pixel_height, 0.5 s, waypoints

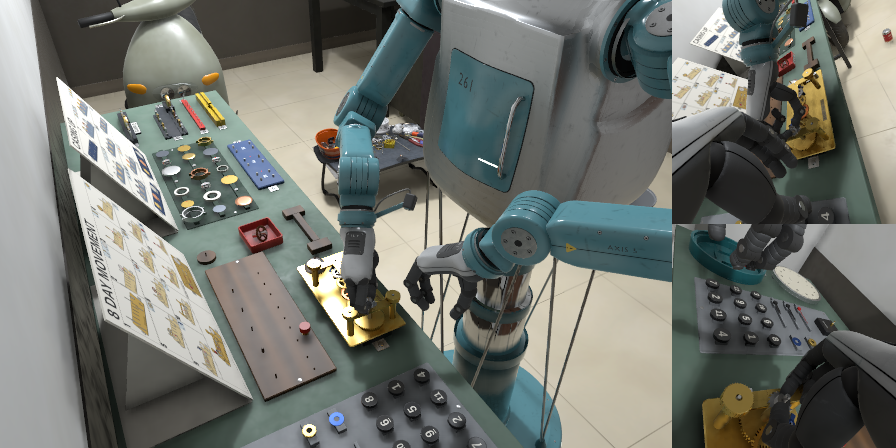R 30 653 656, 14 98 -9, -30 -5 -95, 2, tips 18 35 106, 18 59 108, 6 44 66. L 133 567 566, 0 100 0, 81 0 -59, 30, tips 15 -24 124, 24 -69 125, 6 -69 125. Base. Camera 717, -2 59 81, 100 4 0

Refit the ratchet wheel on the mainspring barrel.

R368304064500500500505t500496500i500503500m500500499 L440304150500500500501t500501500i500500500m500500500
